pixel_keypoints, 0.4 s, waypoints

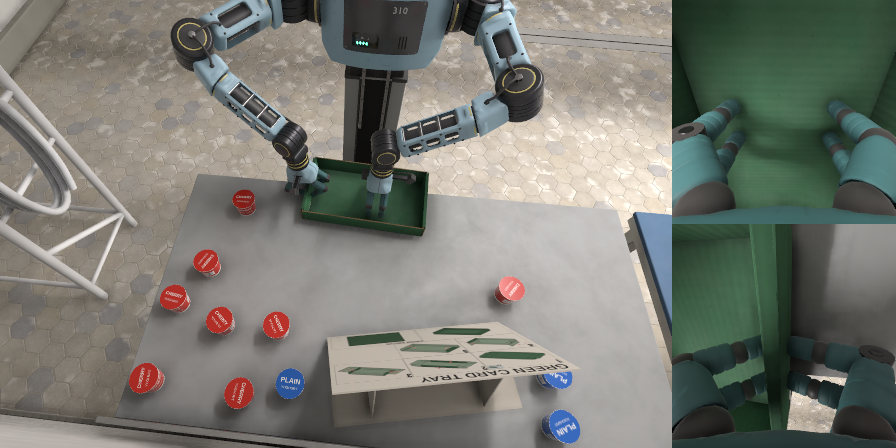R -76 -94 1137, 17 51 85, -97 -6 23, 8, tips 19 -16 108, 19 8 105, -19 8 105, -19 -14 107. L 117 -73 1112, 0 49 87, -16 86 -48, 83, tips 18 49 131, 19 -50 131, -19 -50 131, -19 50 131. Base. Camera 1799, 1 -49 -87

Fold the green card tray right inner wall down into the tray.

R470416504476454509470453504t500501500i500496496m500495496r500507495 L545425505538483507541443503t500500501i500504501m500500500r500499500 B500500500
